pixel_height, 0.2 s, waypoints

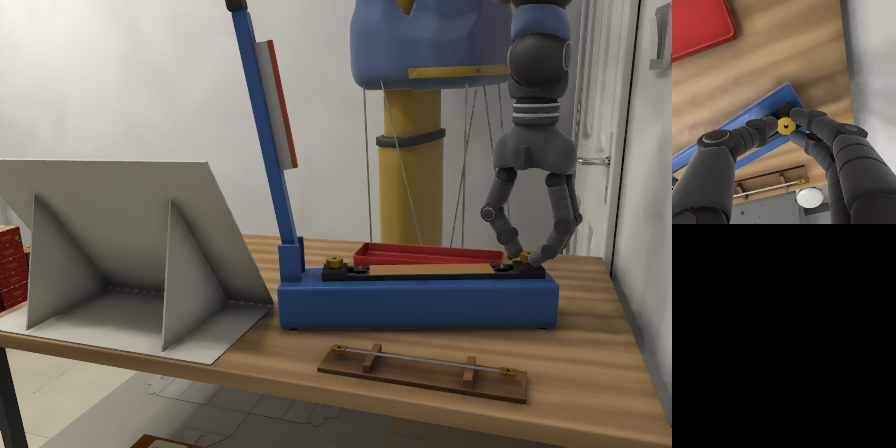R 268 246 718, 0 100 0, 76 0 -64, 14, tips 0 -19 176, 15 17 178, -15 18 177. Base. Camera 356, -1 27 96, 100 4 0

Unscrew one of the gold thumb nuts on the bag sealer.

R527247110500453500486t500512495i500490497m500491497 B500500500
